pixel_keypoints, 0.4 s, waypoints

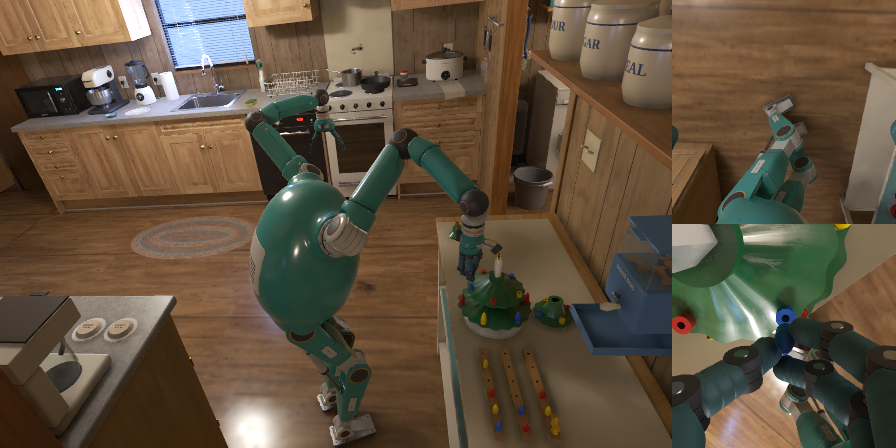R 389 142 1239, 13 84 53, -66 47 -58, 0, tips 0 -10 144, 12 11 147, -12 0 143. L -38 -338 1941, 11 84 53, 98 -2 -18, 126, tips 0 75 145, 12 -74 147, -12 -74 147. Base. Camera 1000, -12 -84 -53

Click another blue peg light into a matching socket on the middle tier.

R634532511634579511631584511t500507497i500486494m500499500 L487349500
